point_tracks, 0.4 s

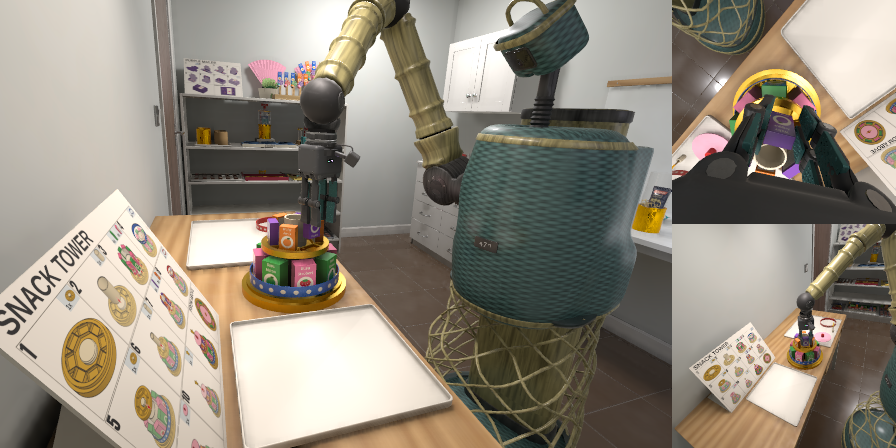R -37 -20 776, -5 96 28, -66 18 -73, 35. Camera 400, 5 -96 -29
0: (319.5, 157.1, 0.742)
1: (326.2, 211.4, 0.796)
2: (308.5, 215.7, 0.756)

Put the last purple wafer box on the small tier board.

0: (320.0, 160.3, 0.744)
1: (326.3, 214.4, 0.797)
2: (309.2, 218.6, 0.758)
